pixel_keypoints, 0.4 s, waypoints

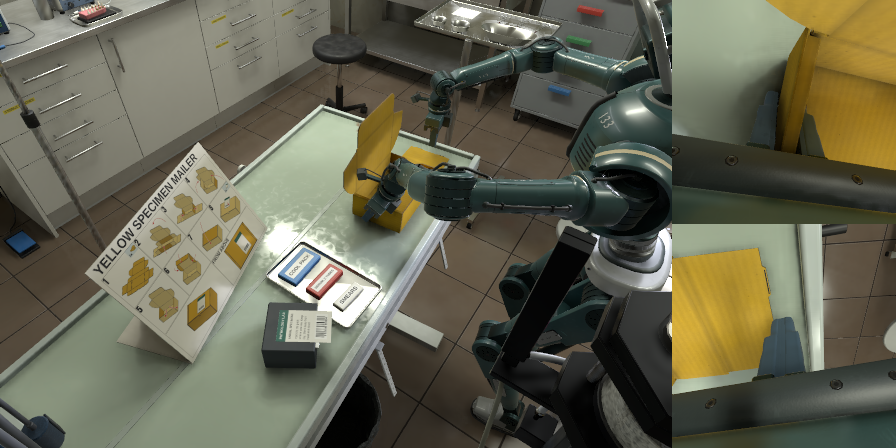R 318 -268 1477, 1 70 72, 45 -64 62, 0. L 91 -26 1267, -36 47 80, 52 -61 59, 14. Base. Camera 909, 0 -70 -72

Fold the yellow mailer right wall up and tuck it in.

R600331503593382501595375505 L550457508534484507528495507
